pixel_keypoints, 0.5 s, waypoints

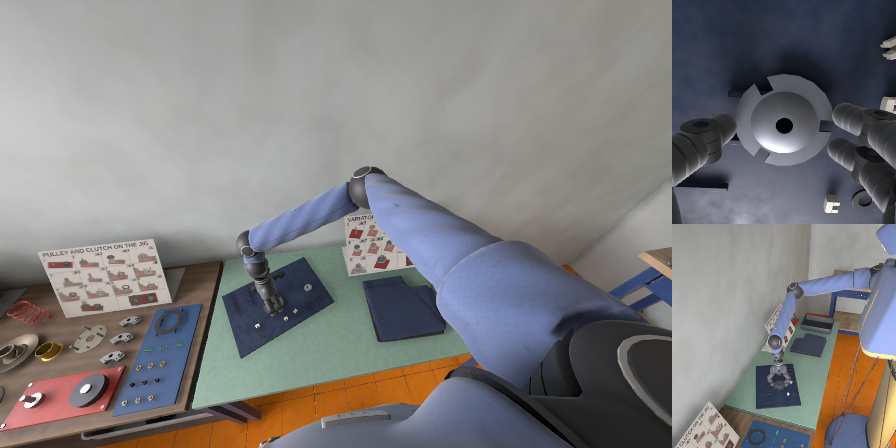R -276 336 971, 1 73 69, 54 57 -62, 76, tips 0 -50 177, 15 48 178, -15 49 178. Base. Camera 1734, 0 -72 -69

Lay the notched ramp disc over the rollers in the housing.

R430593503433603499440626507t500501500i500495500m500495500 B500500500
